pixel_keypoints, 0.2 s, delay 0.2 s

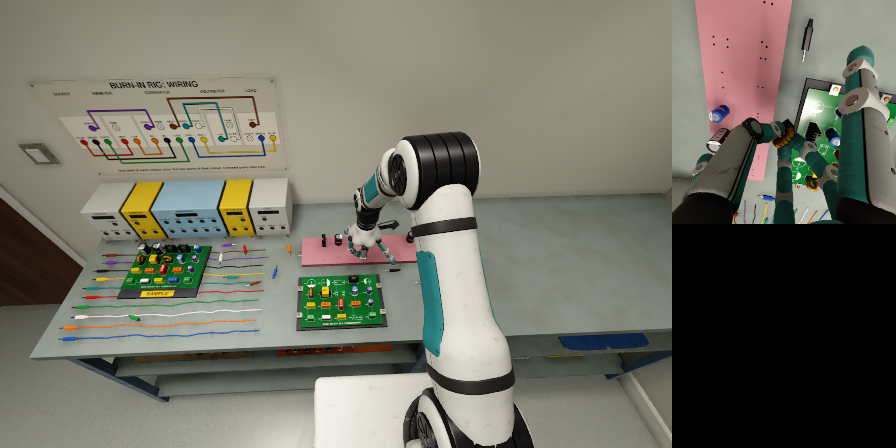R 92 98 1002, 0 66 75, -66 57 -49, 9, tips 0 -12 147, 101 -33 139, 7 11 147, -7 11 146, -99 -32 140. Base. Camera 921, 0 -66 -75

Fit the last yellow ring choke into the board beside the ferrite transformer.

R508547450507576453507583455t500513493i500500500m494491494r505492495l506502503 B500500500
